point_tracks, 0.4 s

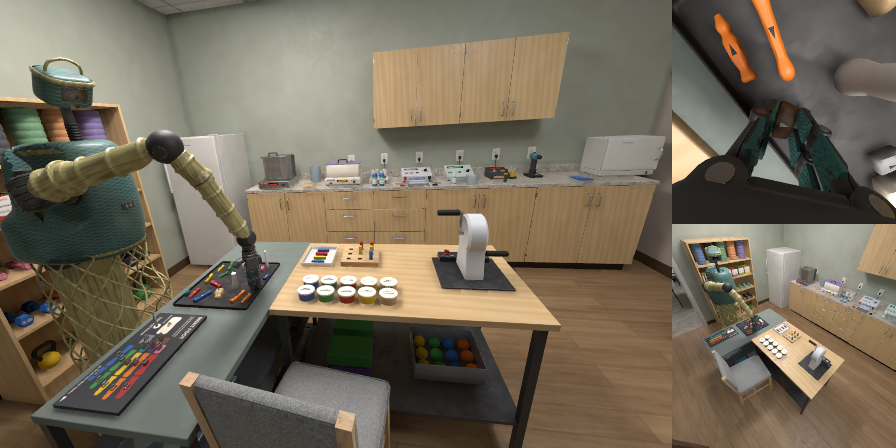R -392 282 1351, 6 94 33, -52 -25 82, 26. Base. Camera 712, -6 -94 -33
0: (249.4, 259.3, 1.312)
1: (254.7, 283.8, 1.332)
2: (252.1, 279.8, 1.370)
base: (0.000, 0.000, 0.000)

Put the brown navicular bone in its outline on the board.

0: (249.0, 257.3, 1.308)
1: (254.0, 281.4, 1.334)
2: (252.0, 278.6, 1.361)
